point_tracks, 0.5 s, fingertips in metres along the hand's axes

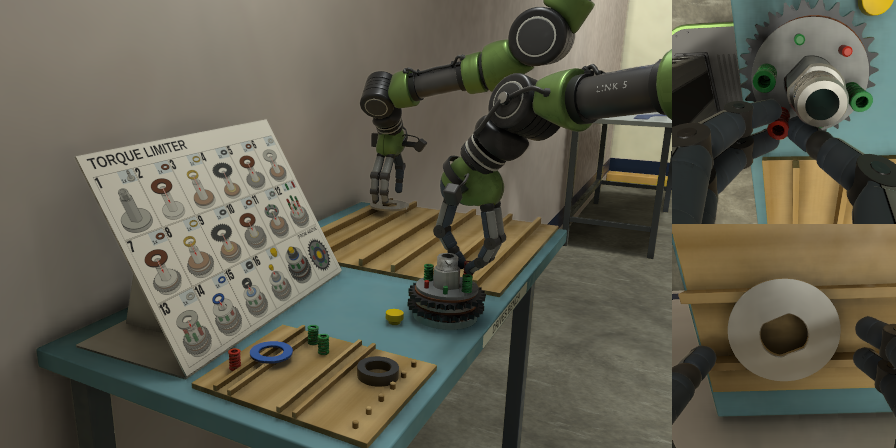R 124 -74 1469, 0 96 27, -45 24 -86, 95, tips 0 -57 145, 12 56 147, -12 56 147. L 190 53 931, 0 96 27, -81 -16 57, 3, tips 0 10 145, 12 -11 146, -12 -10 147. Base. Camera 392, 0 -96 -28
0: (390.2, 138.6, 1.437)
1: (398.0, 185.9, 1.519)
2: (379.1, 196.0, 1.420)
3 thumb: (0.000, -0.057, 0.145)
4 index: (0.012, 0.056, 0.147)
5 middle: (-0.012, 0.056, 0.147)
10: (470.9, 178.5, 0.898)
11: (458.8, 257.9, 0.937)
12: (473.4, 261.0, 0.924)
13 thumb: (0.000, 0.010, 0.145)
14 index: (0.012, -0.011, 0.146)
15 middle: (-0.012, -0.010, 0.147)
base: (0.000, 0.000, 0.000)

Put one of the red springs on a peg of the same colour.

0: (390.2, 138.6, 1.437)
1: (398.0, 185.9, 1.519)
2: (379.2, 196.0, 1.420)
4 index: (0.012, 0.055, 0.147)
10: (470.4, 181.3, 0.899)
11: (459.3, 260.7, 0.938)
12: (472.0, 263.4, 0.926)
13 thumb: (0.000, 0.004, 0.143)
14 index: (0.012, -0.005, 0.144)
15 middle: (-0.012, -0.005, 0.145)
